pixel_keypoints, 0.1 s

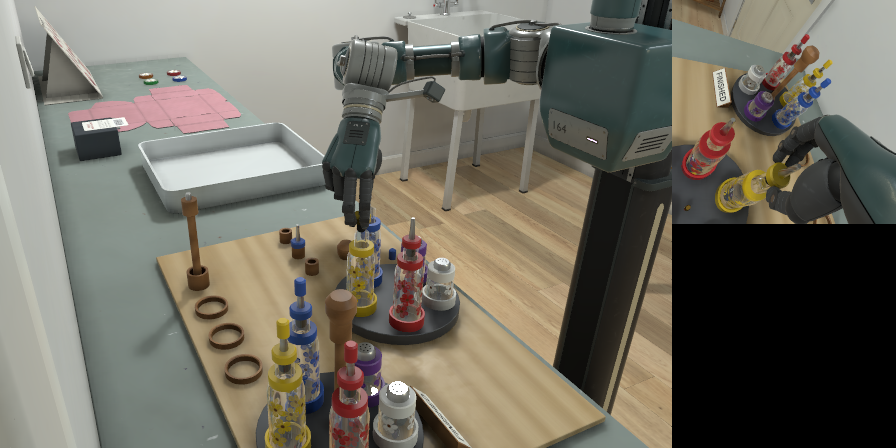R 39 -17 924, 0 88 47, -25 46 -85, 25, tips 15 28 124, 24 68 125, 5 68 125, -10 43 56, -22 42 51. Base. Camera 621, 0 -88 -47

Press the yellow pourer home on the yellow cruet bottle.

R526370500528473498521491502t500503500i499497500m501499501r500497510l501497509
